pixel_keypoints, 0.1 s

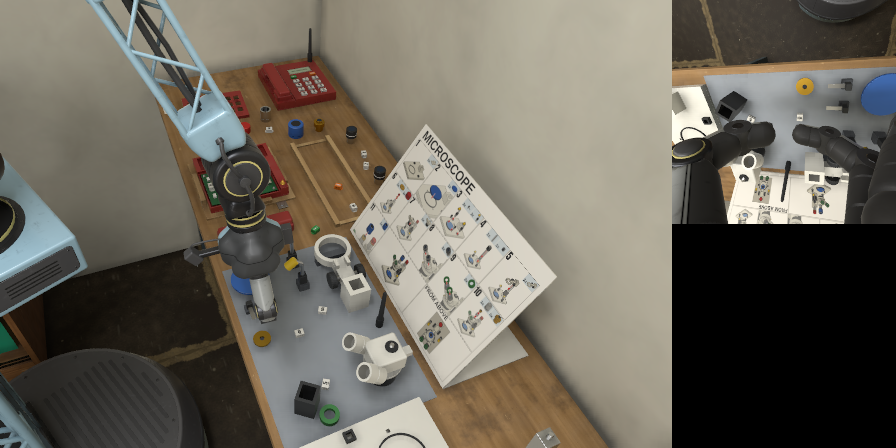R -123 134 947, 7 78 62, -26 -58 77, 17, tips 0 -21 158, 30 122 159, 0 19 161, -30 122 159. Base. Camera 933, 5 -69 -72

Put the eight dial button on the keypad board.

R423544508439627516430609508t500500500i500504496m500500500r500503497 B500500500
